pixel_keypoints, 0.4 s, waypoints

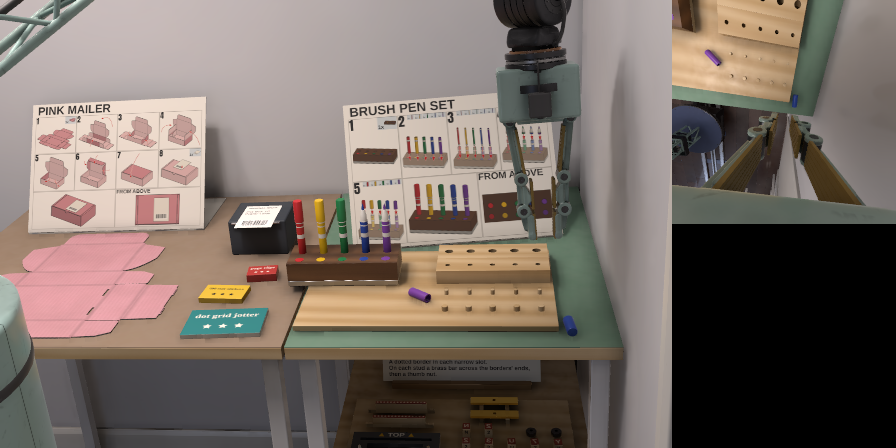R 322 -3 1388, 10 97 22, 98 -7 -18, 25. Base. Camera 1519, -9 -92 -38

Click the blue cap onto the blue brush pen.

R724517503717623514746617516 B500500500
